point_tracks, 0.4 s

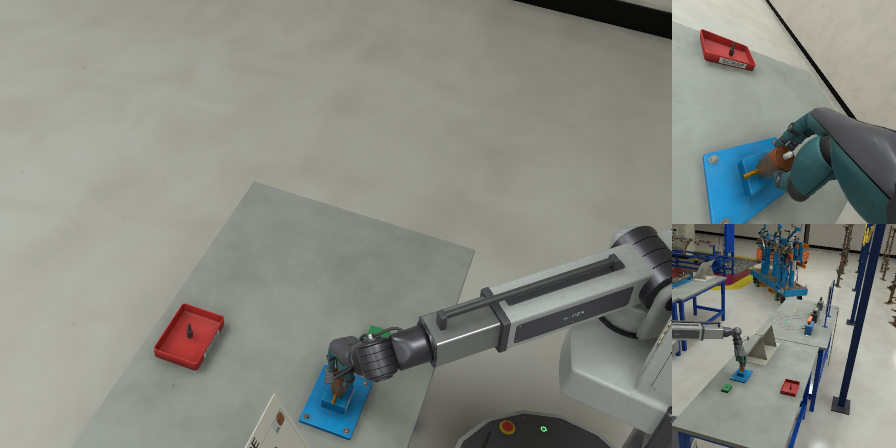R 7 323 1756, -10 71 70, -33 -68 65, 27, tips 7 26 121, 25 67 123, 6 69 123, -8 28 64, -17 31 57. Camera 2378, 8 -71 -70
0: (344.2, 339.8, 1.672)
1: (342.1, 383.3, 1.740)
2: (334.6, 365.5, 1.771)
3: (0.007, 0.026, 0.121)
4: (0.025, 0.067, 0.123)
5: (0.006, 0.069, 0.123)
6: (-0.008, 0.028, 0.064)
7: (-0.017, 0.031, 0.057)

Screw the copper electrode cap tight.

0: (344.5, 339.4, 1.671)
1: (341.7, 380.8, 1.743)
2: (336.1, 367.1, 1.767)
3: (0.008, 0.025, 0.121)
4: (0.025, 0.068, 0.123)
5: (0.006, 0.070, 0.123)
6: (-0.008, 0.029, 0.063)
7: (-0.016, 0.031, 0.058)
